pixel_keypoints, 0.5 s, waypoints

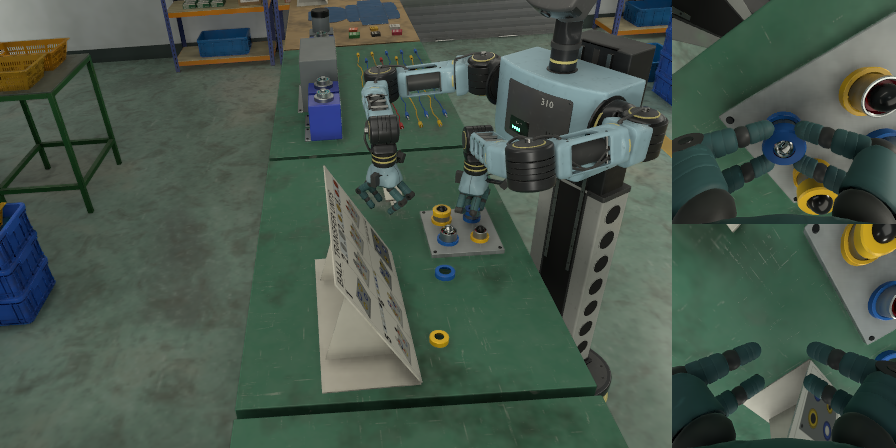R 125 -37 1486, 6 83 56, 82 28 -51, 40, tips 19 -28 112, 19 28 112, -19 27 112, -19 -27 112. L 359 -23 1551, 6 83 55, -47 51 -72, 16, tips 19 16 107, 19 -16 107, -19 -16 107, -19 17 107. Base. Camera 889, -6 -83 -56

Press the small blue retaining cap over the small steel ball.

R547415500537471501559481499t500500500i500500500m500500500r500500500 L637424498633486502636480495t500486490i500520483m500520483r500480482 B500500500
